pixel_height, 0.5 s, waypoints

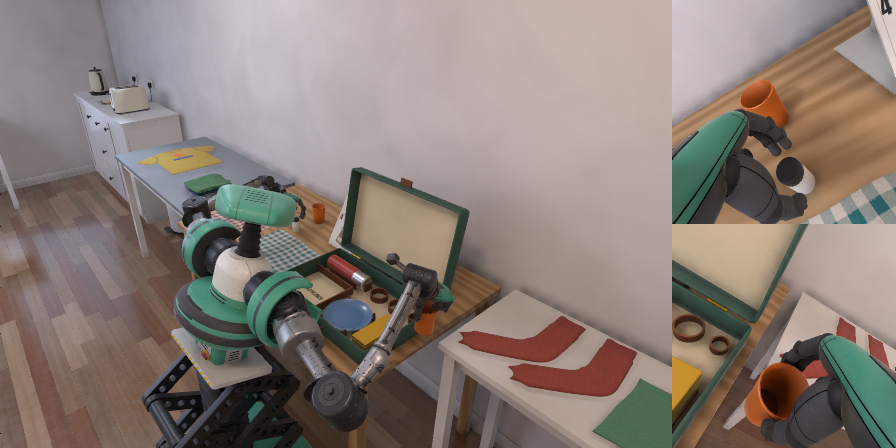R 238 789 981, -11 98 14, 76 -1 65, 52, tips 15 13 124, 24 80 125, 7 79 125, -10 43 56, -22 42 51. L -189 909 1788, 11 98 -14, -78 0 -63, 52, tips 15 -14 124, 24 -80 125, 6 -80 125, -10 -40 66, -21 -39 59. Base. Camera 973, 0 47 88, 100 1 0

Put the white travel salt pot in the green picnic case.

R425311184500500500485t501521497i499490499m500490498r500500500l501500500 L295218058500500500488t500492500i500508500m500508500r500499499l500500500 B500500500
